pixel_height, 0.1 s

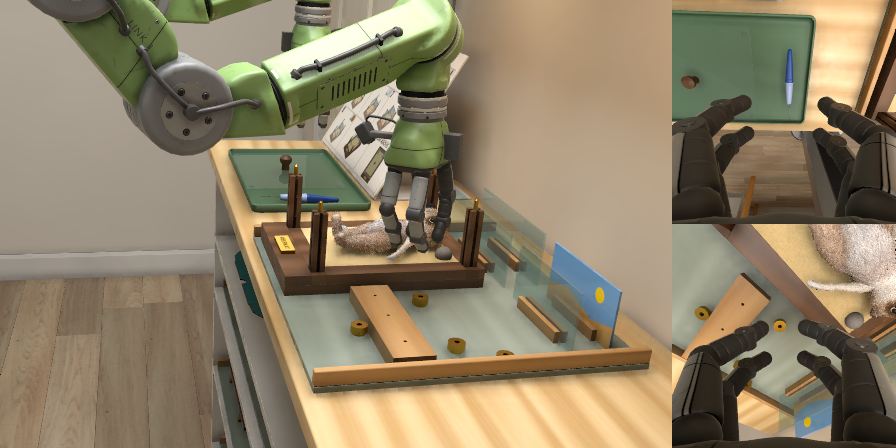R 127 355 958, 6 100 -3, 51 0 86, 28, tips 18 -22 146, 18 22 147, -18 22 146, -18 -22 147. L -30 295 1347, 0 100 -1, 24 -1 -97, 65, tips 19 41 147, 18 -40 147, -18 -40 147, -18 40 147. Base. Camera 455, 2 34 94, 100 -7 0

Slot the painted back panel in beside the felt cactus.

R433251087501509501499t500500500i500501500m500500500r500500500 L306113160t500500500i500500500m500500500r500500500 B500500500
